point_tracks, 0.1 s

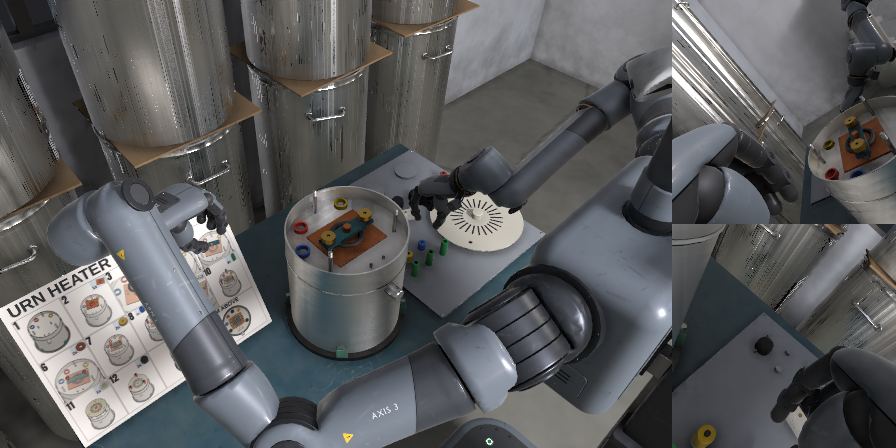R 209 -13 1255, 0 71 70, -69 -50 52, 16, tips 17 24 123, 25 69 125, 6 44 75, -13 40 67. L -198 17 860, 18 46 87, -49 81 -33, 20, tips 17 -29 123, 25 -65 125, 6 -65 124, -14 -66 121. Base. Camera 991, 0 -71 -70
0: (433.7, 176.4, 1.171)
1: (433.5, 221.2, 1.246)
2: (421.2, 213.3, 1.264)
3: (0.017, 0.024, 0.123)
4: (0.025, 0.069, 0.125)
5: (0.006, 0.044, 0.075)
6: (-0.013, 0.040, 0.067)
10: (174.7, 195.5, 0.755)
11: (200.6, 244.6, 0.853)
12: (215.0, 223.8, 0.866)
13: (0.017, -0.029, 0.123)
14: (0.025, -0.065, 0.125)
15: (0.006, -0.065, 0.124)
16: (-0.014, -0.066, 0.121)
base: (0.000, 0.000, 0.000)

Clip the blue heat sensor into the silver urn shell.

0: (436.5, 185.7, 1.202)
1: (435.9, 228.7, 1.277)
2: (424.4, 220.7, 1.296)
4: (0.026, 0.069, 0.125)
6: (-0.013, 0.041, 0.066)
10: (174.7, 195.5, 0.755)
11: (200.5, 244.8, 0.853)
12: (215.0, 223.7, 0.867)
13: (0.017, -0.028, 0.124)
16: (-0.015, -0.065, 0.121)
